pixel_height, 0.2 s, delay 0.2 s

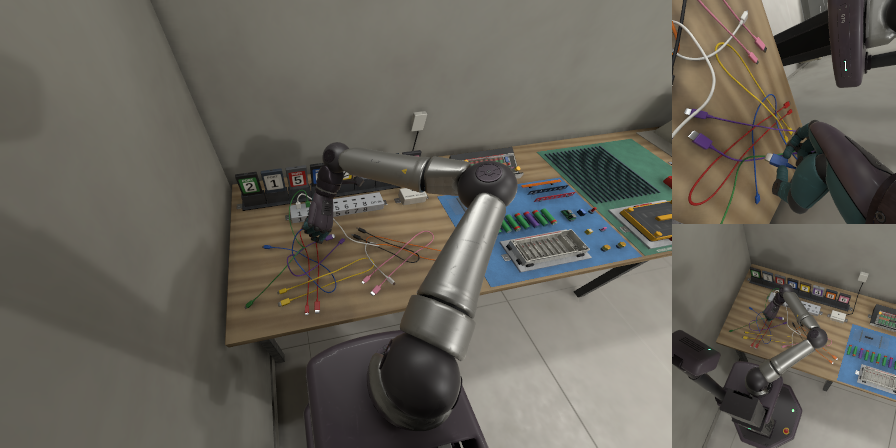R -79 647 470, -58 81 7, 23 24 -94, 4, tips 18 33 107, 18 60 108, 6 45 62, -10 43 55, -23 42 51. Base. Camera 762, 0 79 61, 100 0 0

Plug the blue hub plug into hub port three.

R310225128491534521496t501511493i502490494m500500501r500501499l500500500 B500500500
